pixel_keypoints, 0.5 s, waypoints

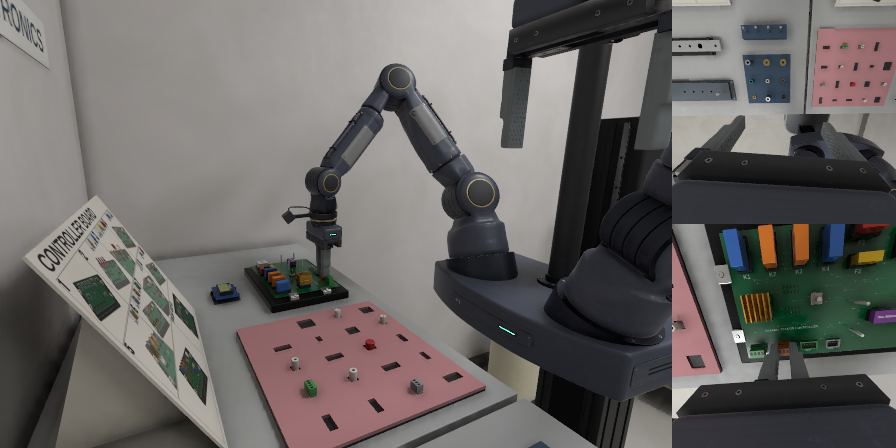R -32 118 895, 0 98 21, -45 -19 87, 14. L 198 -76 301, 0 98 21, -35 -20 91, 110. Base. Camera 347, 1 -98 -21

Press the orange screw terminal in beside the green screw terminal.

R486499499490572492483564506 L753135500 B500500500
